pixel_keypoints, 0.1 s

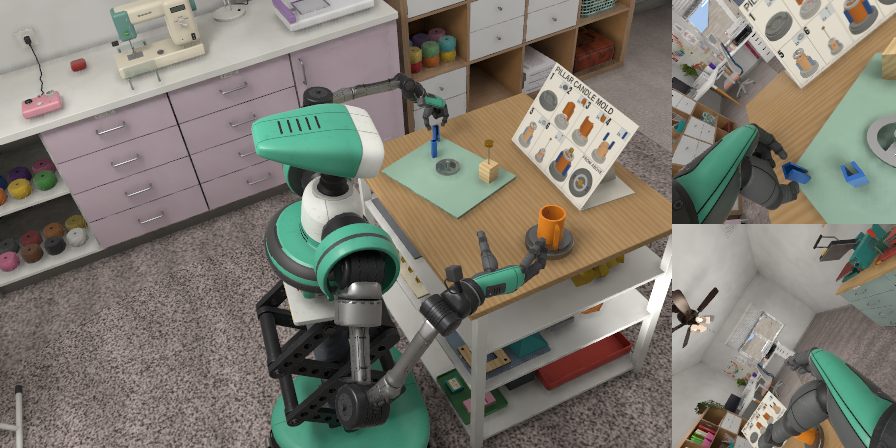R 350 33 1255, 29 -73 61, 95 14 -28, 96, tips 15 -12 123, 21 106 124, 4 106 125, -13 107 122, -28 104 102. L 355 -352 2226, 13 72 68, -95 29 -13, 22, tips 15 -21 125, 15 -72 126, 6 -44 75, -10 -40 66, -22 -39 60. Base. Camera 1369, -14 -73 -67

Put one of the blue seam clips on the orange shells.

R665594500 L598312503594356503602353503t500496500i500506500m500501500r500500500l500500500 B500500500
